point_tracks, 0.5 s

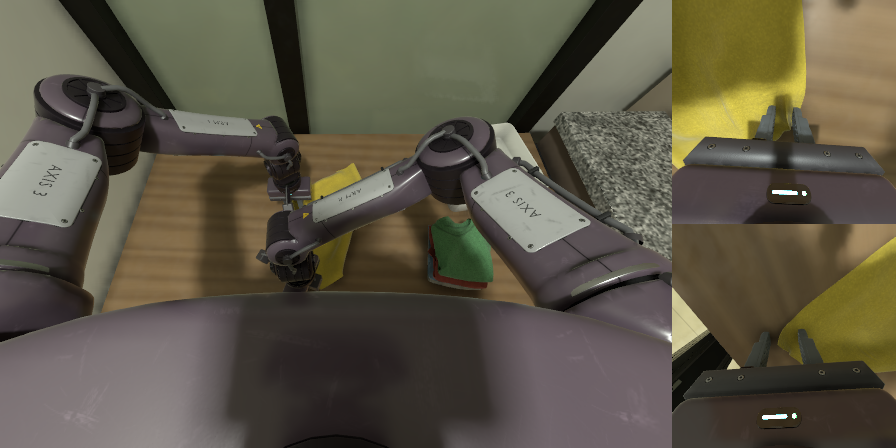R -78 162 705, 1 42 91, 32 -86 40, 40. L -121 -52 806, 1 43 90, -100 3 -1, 24. Base. Head 0 64. Camera 723, 0 -43 -90
0: (299.4, 273.6, 0.597)
1: (301.0, 296.3, 0.694)
2: (309.3, 274.4, 0.717)
10: (287.6, 182.9, 0.697)
11: (287.0, 205.7, 0.805)
12: (301.6, 205.3, 0.806)
base: (0.000, 0.000, 0.000)
head: (0.002, 1.118)

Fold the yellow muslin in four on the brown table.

0: (300.0, 274.7, 0.603)
1: (301.5, 297.0, 0.700)
2: (309.6, 275.3, 0.723)
10: (287.8, 183.9, 0.702)
11: (287.1, 206.6, 0.810)
12: (301.6, 206.2, 0.810)
